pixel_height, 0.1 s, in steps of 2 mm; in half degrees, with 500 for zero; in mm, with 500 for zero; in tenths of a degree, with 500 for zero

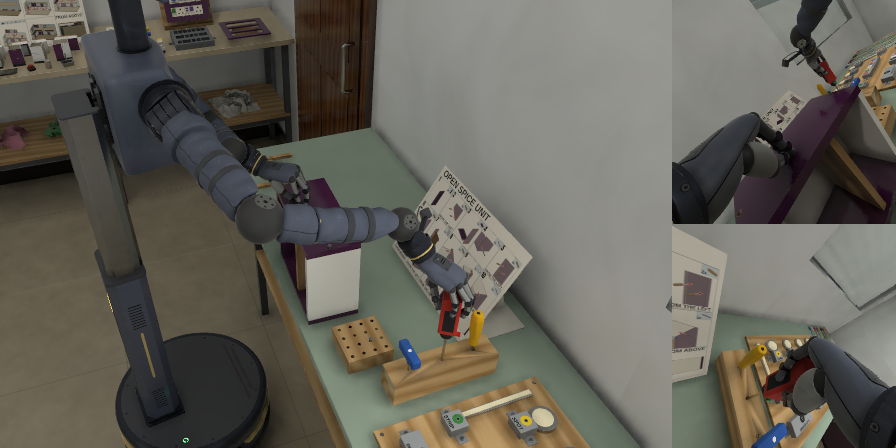R 260 988 950, 8 99 -12, 89 -13 -44, 20, tips -2 29 121, 21 48 119, 6 79 128, -9 85 122, -30 68 110. L -88 966 1287, 48 86 -16, -81 51 28, 0, tips 14 -48 121, 24 -49 125, 7 -56 128, -10 -41 63, -21 -40 57. Base. Camera 2086, 0 63 78, 100 -1 0

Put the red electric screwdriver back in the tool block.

R447308539500500501485t506521494i500502501m500479494r500499500l504498499 L300206553501499503500t502502501i498504498m500510495r500500500l500500500 B500500500
